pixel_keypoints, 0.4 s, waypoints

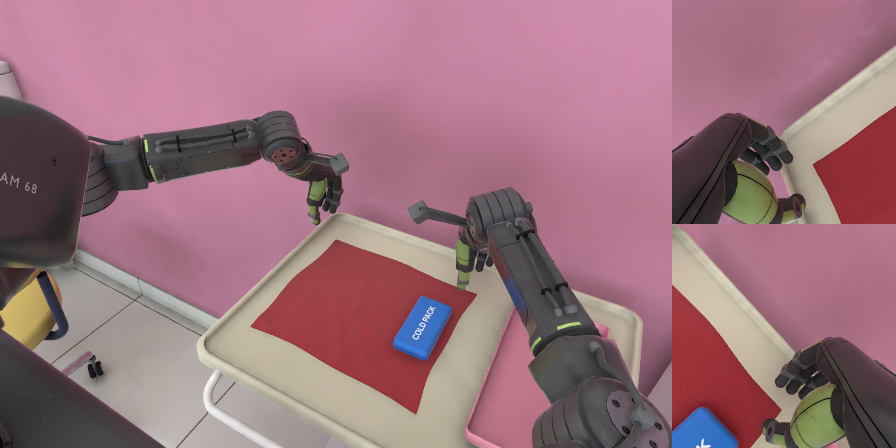R 220 85 823, -2 81 59, 26 -57 78, 34, tips 15 22 125, 21 71 126, 4 72 125, -13 72 122, -27 74 109. L -24 -23 920, -1 81 58, -53 49 -70, 33, tips 15 -23 124, 21 -71 125, 4 -71 125, -12 -72 122, -27 -74 109. Base. Camera 1381, 1 -81 -58

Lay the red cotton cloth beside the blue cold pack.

R642490527624587525634559523t500499500i500500500m500500500r500500500l500500500 L508431540500518538513499537t500500500i500500500m500500499r500500500l500500500 B500500500
